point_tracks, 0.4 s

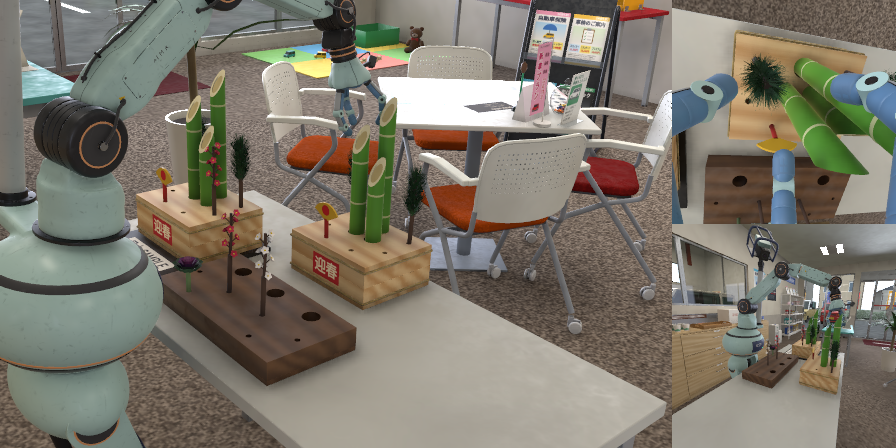R 54 -228 1890, 23 90 38, 35 29 -89, 69, tips 0 -43 146, 37 22 146, -37 21 146. Base. Camera 862, 4 -92 -39
0: (346.6, 70.7, 1.844)
1: (351.4, 118.5, 1.929)
2: (366.3, 125.6, 1.850)
3: (0.000, -0.043, 0.146)
4: (0.037, 0.022, 0.146)
5: (-0.037, 0.021, 0.146)
base: (0.000, 0.000, 0.000)

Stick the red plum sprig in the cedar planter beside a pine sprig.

0: (322.5, 71.8, 1.825)
1: (333.3, 123.1, 1.885)
2: (347.5, 122.7, 1.841)
3: (0.000, -0.024, 0.146)
4: (0.021, 0.012, 0.146)
5: (-0.021, 0.012, 0.146)
